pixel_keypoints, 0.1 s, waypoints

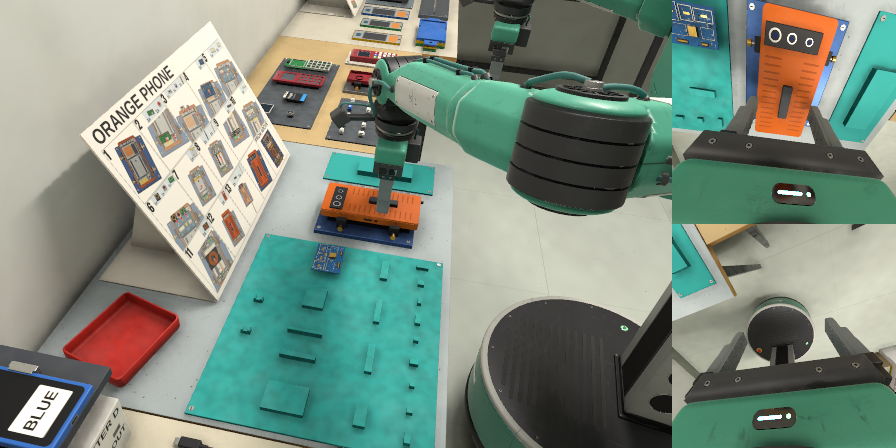R 328 -304 1087, -5 76 64, 34 -59 73, 110. L 87 -56 916, -6 76 65, 19 -63 76, 71. Base. Camera 1406, 6 -76 -64

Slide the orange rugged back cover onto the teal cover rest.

R671194499 L557362500550438487546466514 B500500500
